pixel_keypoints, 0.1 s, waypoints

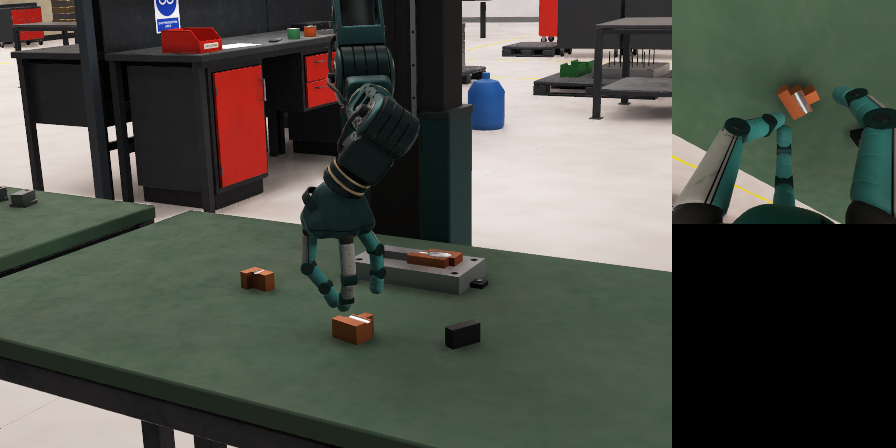R 6 99 1269, 4 96 27, 96 3 -26, 44, tips 0 -8 152, 60 34 153, -12 7 152. Base. Camera 497, -4 -96 -26

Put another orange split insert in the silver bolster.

R501503501483629500525632501i500501500m500500500 B501500501
